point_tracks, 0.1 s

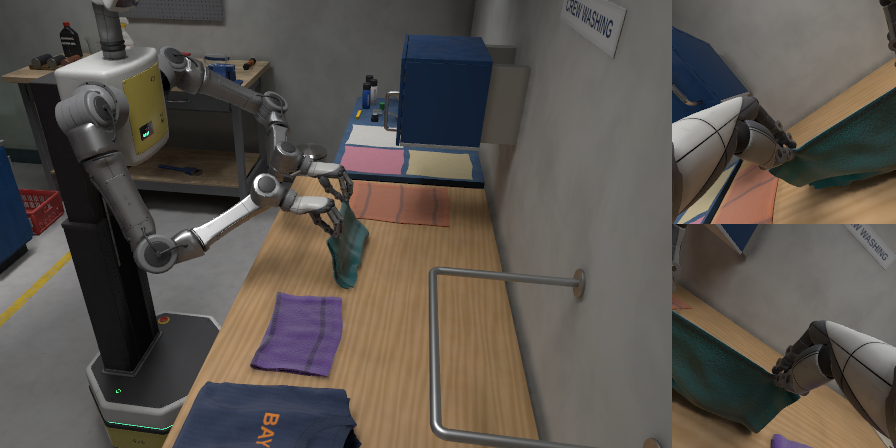R -2 20 1497, 48 79 38, 86 -36 -36, 0, tips 17 40 135, 26 54 136, 6 54 135, -11 52 132. L 28 -84 1675, 48 79 38, -87 36 35, 0, tips 17 -43 135, 27 -56 136, 6 -57 136, -12 -52 132. Base. Camera 1749, 1 -86 -51
0: (313.5, 196.2, 1.452)
1: (331.4, 231.2, 1.501)
2: (337.4, 228.8, 1.493)
3: (0.017, 0.040, 0.135)
4: (0.026, 0.054, 0.136)
5: (0.006, 0.054, 0.135)
6: (-0.011, 0.052, 0.132)
10: (325.4, 165.7, 1.629)
11: (340.9, 197.9, 1.678)
12: (346.3, 195.6, 1.671)
13: (0.017, -0.043, 0.135)
14: (0.027, -0.056, 0.136)
15: (0.006, -0.057, 0.136)
16: (-0.012, -0.052, 0.132)
base: (0.000, 0.000, 0.000)

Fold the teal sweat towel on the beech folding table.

0: (305.2, 200.8, 1.463)
1: (324.6, 235.0, 1.510)
2: (330.4, 232.3, 1.503)
3: (0.021, 0.077, 0.117)
4: (0.019, 0.033, 0.126)
5: (0.006, 0.044, 0.130)
10: (318.0, 170.0, 1.640)
11: (335.1, 201.3, 1.688)
12: (340.3, 198.8, 1.681)
13: (0.022, -0.079, 0.117)
14: (0.020, -0.035, 0.127)
15: (0.006, -0.045, 0.130)
